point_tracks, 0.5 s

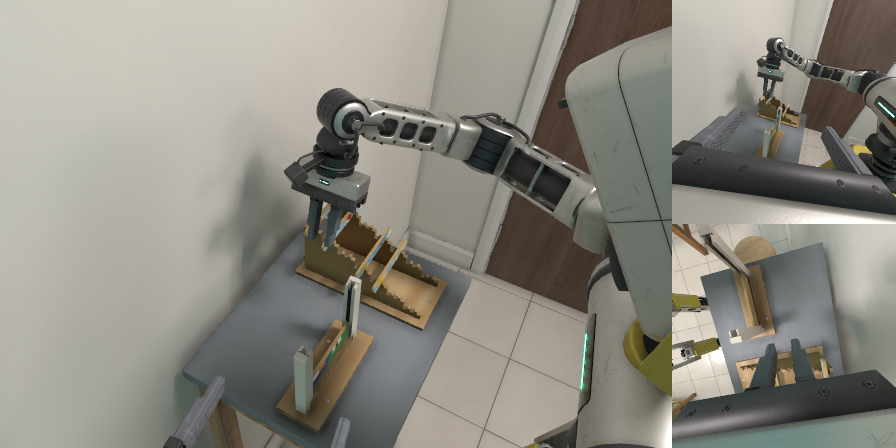R -24 18 873, -16 85 50, -88 -36 33, 21. L -54 172 481, 25 -49 83, 95 27 -13, 110. Base. Camera 1685, 3 -71 -70
0: (332.1, 168.1, 0.813)
1: (331.4, 238.7, 0.867)
2: (309.8, 229.6, 0.880)
10: (217.6, 544.8, 0.381)
11: (344.0, 436.0, 0.473)
12: (208.9, 390.3, 0.490)
base: (0.000, 0.000, 0.000)

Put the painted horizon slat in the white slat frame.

0: (329.8, 138.8, 0.906)
1: (329.3, 204.1, 0.960)
2: (309.8, 196.3, 0.973)
10: (217.6, 544.7, 0.381)
11: (344.1, 436.0, 0.473)
12: (208.9, 390.2, 0.489)
